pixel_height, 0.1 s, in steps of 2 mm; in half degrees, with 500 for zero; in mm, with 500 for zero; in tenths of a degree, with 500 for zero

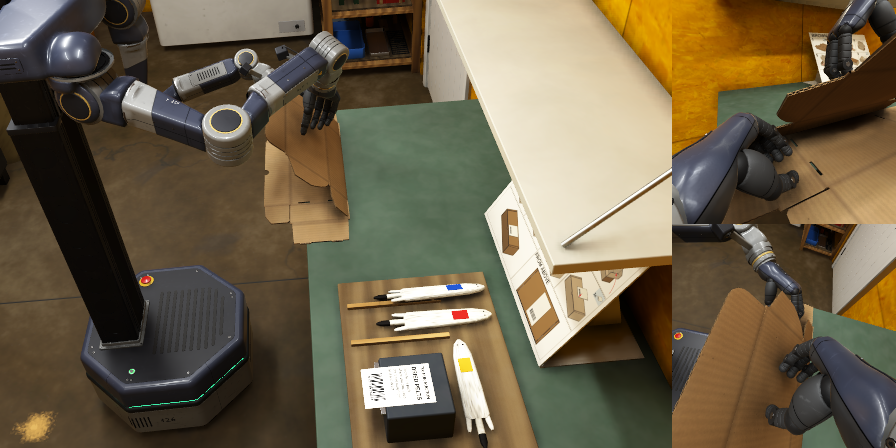R -115 907 1365, -32 91 -25, 15 31 94, 46, tips 15 17 124, 20 78 125, 4 78 125, -13 78 122, -28 80 109. L -137 1007 1521, 23 72 -66, -94 34 4, 20, tips 16 -30 125, 21 -64 125, 4 -65 125, -13 -68 122, -28 -68 109. Base. Camera 1870, -3 67 74, 100 5 0

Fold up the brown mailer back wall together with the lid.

R316134468509499502501t500500500i500501500m500500500r500500500l500500500 L303128424500500503503t497503500i500500500r498498502l500500500 B500500500
